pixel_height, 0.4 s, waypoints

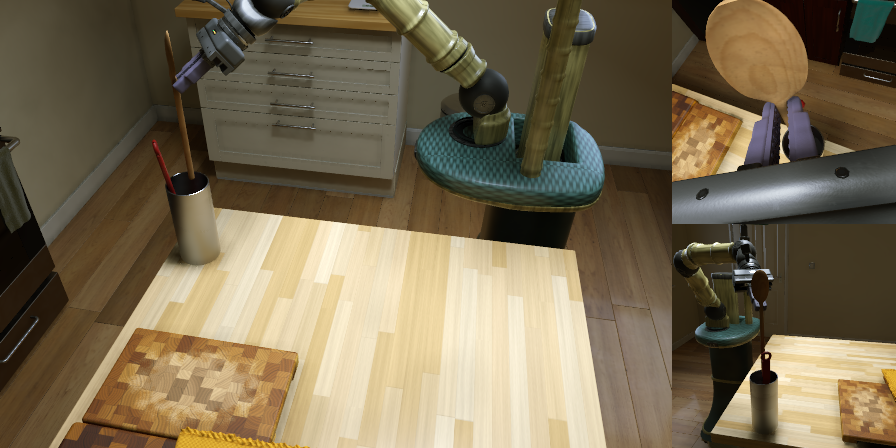R -280 477 993, -76 59 -28, -35 0 94, 9. Camera 874, -1 63 78, 100 1 0

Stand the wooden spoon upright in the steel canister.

R198147261498499507491
